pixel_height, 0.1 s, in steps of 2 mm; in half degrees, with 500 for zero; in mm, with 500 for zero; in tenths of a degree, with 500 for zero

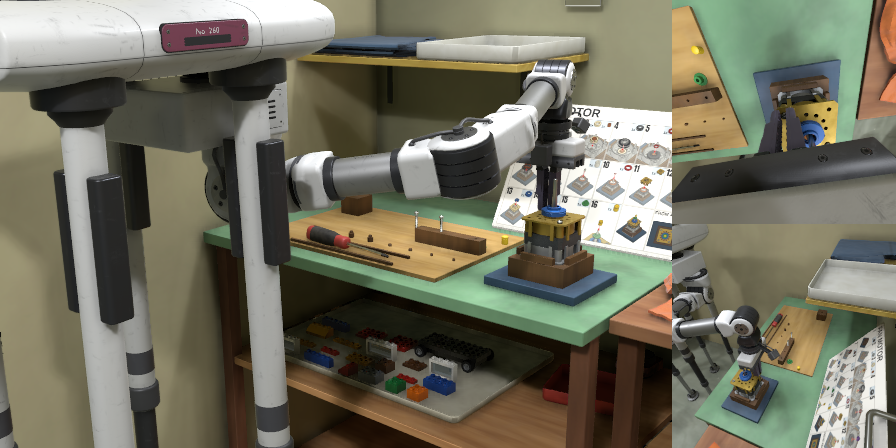R 372 390 1506, 0 100 0, 78 1 -62, 8. Base. Camera 1309, -1 27 96, 100 2 0

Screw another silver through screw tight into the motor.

R547203460500554500492 B500500500
